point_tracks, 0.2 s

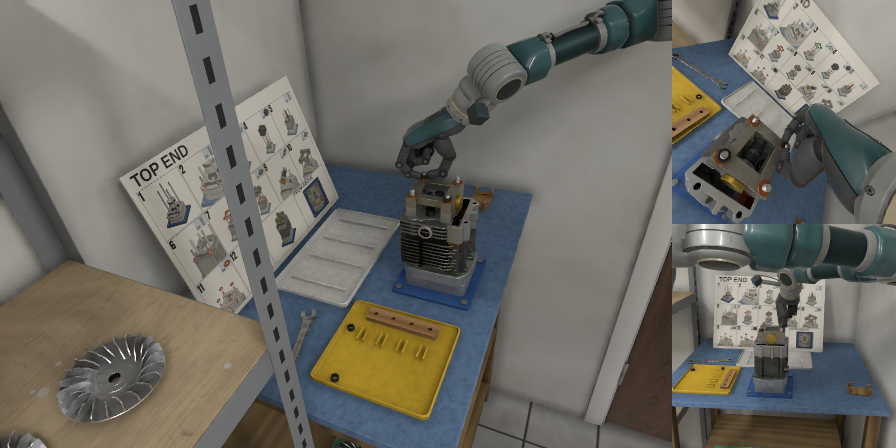R 161 -82 873, 7 81 58, -95 -12 28, 2, tips 14 34 107, 19 57 108, 7 44 64, -10 41 57, -22 41 52. Base. Camera 1443, -10 -82 -57
0: (425.0, 117.6, 0.804)
1: (428.1, 179.4, 0.870)
2: (416.1, 178.2, 0.876)
3: (0.014, 0.034, 0.107)
4: (0.019, 0.057, 0.108)
5: (0.007, 0.044, 0.064)
6: (-0.010, 0.041, 0.057)
7: (-0.022, 0.041, 0.052)
base: (0.000, 0.000, 0.000)

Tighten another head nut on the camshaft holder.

0: (424.8, 117.2, 0.804)
1: (426.8, 179.2, 0.870)
2: (417.2, 176.3, 0.881)
3: (0.021, 0.055, 0.094)
4: (0.023, 0.037, 0.094)
5: (0.007, 0.045, 0.063)
6: (-0.010, 0.042, 0.056)
7: (-0.021, 0.041, 0.051)
